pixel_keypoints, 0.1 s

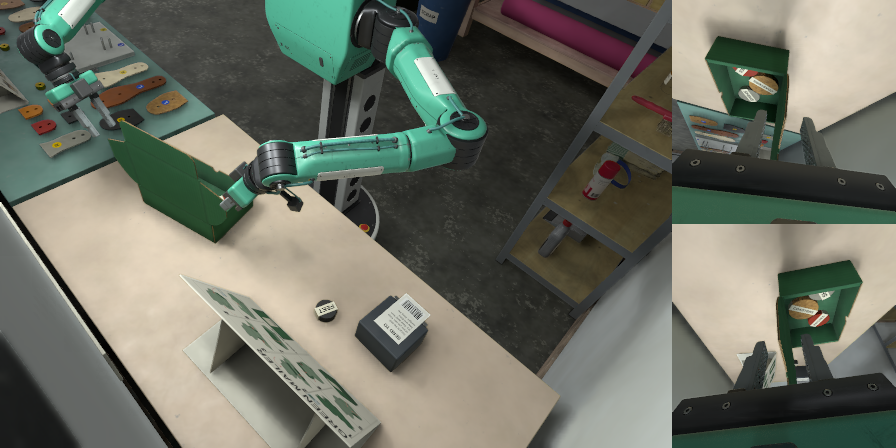R -576 -239 1108, 40 77 49, 49 -63 60, 40. L -230 -58 1006, -58 26 77, -50 63 -59, 40. Base. Camera 987, 11 -64 -76

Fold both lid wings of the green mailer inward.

R233287500257364500276346500 L419434501387473501404449501 B500500500
